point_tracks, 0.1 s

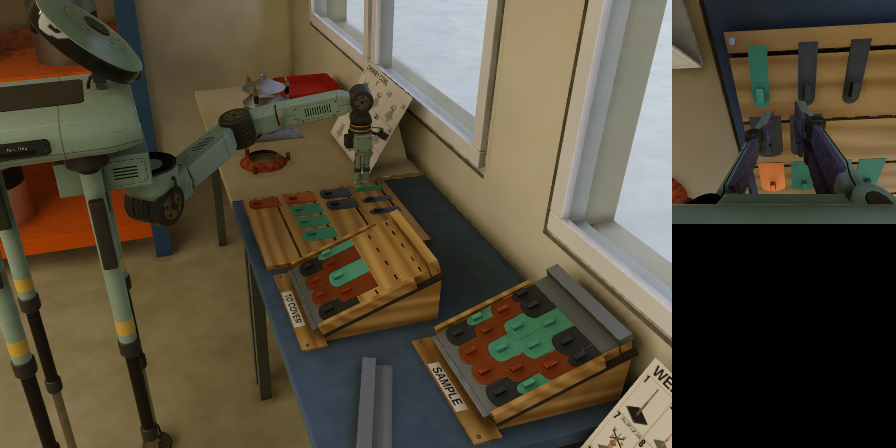R 73 -147 1985, 0 87 50, 24 48 -84, 26. Base. Camera 942, 0 -86 -50
0: (359.3, 138.1, 1.925)
1: (356.8, 171.6, 2.004)
2: (360.8, 178.0, 1.965)
base: (0.000, 0.000, 0.000)

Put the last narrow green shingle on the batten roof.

0: (361.3, 138.1, 1.955)
1: (358.5, 170.8, 2.036)
2: (362.6, 177.2, 1.997)
